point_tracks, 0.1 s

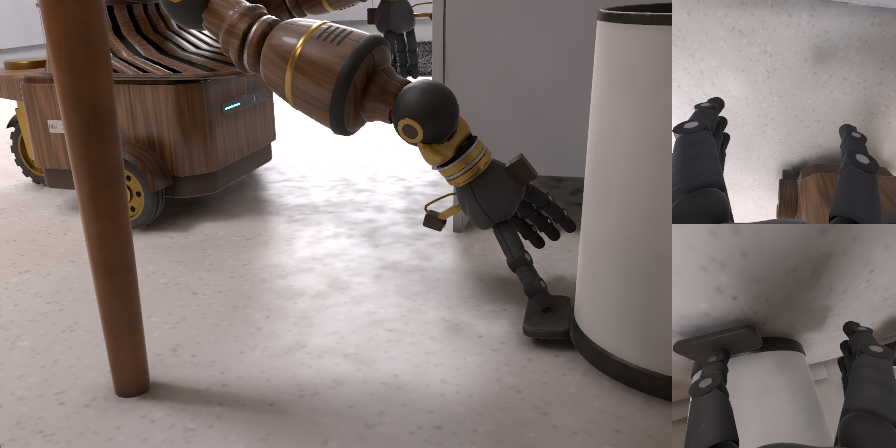R 253 45 836, 65 73 21, 31 -51 80, 126, tips 0 -75 145, 23 74 147, 0 74 147, -23 74 147. L 118 -297 1394, 4 94 33, -34 32 -89, 126, tips 0 76 145, 23 -74 147, 0 -74 147, -23 -74 147. Camera 380, -4 -94 -33
0: (484.8, 186.6, 0.812)
1: (540.7, 296.5, 0.778)
2: (549.3, 229.4, 0.895)
3: (0.000, -0.075, 0.145)
4: (0.023, 0.074, 0.147)
5: (0.000, 0.074, 0.147)
6: (-0.023, 0.074, 0.147)
10: (393.3, 12.4, 1.355)
11: (384.0, 80.0, 1.330)
12: (403.2, 70.3, 1.459)
13: (0.000, 0.076, 0.145)
14: (0.023, -0.074, 0.147)
15: (0.000, -0.074, 0.147)
16: (-0.023, -0.074, 0.147)

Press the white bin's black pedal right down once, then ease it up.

0: (484.4, 184.1, 0.810)
1: (540.5, 294.1, 0.776)
2: (549.2, 226.7, 0.893)
3: (0.000, -0.074, 0.146)
10: (393.3, 12.7, 1.355)
11: (384.0, 80.2, 1.330)
12: (403.2, 70.5, 1.459)
